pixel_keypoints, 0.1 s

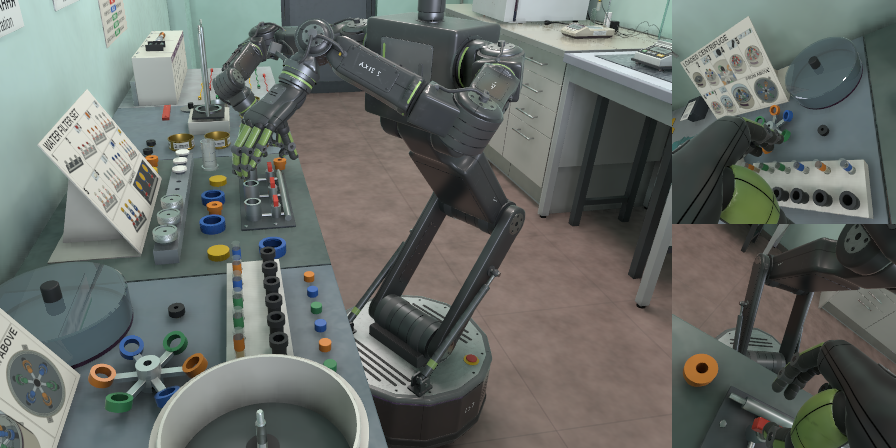R -174 -199 1527, -1 87 48, 100 -3 9, 30, tips 15 24 124, 24 69 125, 6 70 125, -10 41 66, -21 39 59. L -124 -112 986, 0 88 47, 76 -30 57, 96, tips 15 12 123, 21 -106 124, 4 -106 125, -13 -107 122, -28 -104 102. Base. Camera 1409, 1 -88 -47

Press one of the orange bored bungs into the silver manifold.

R443320518437382518454382514t500499500m500501499r500500500l500500499 L427305501 B500500500
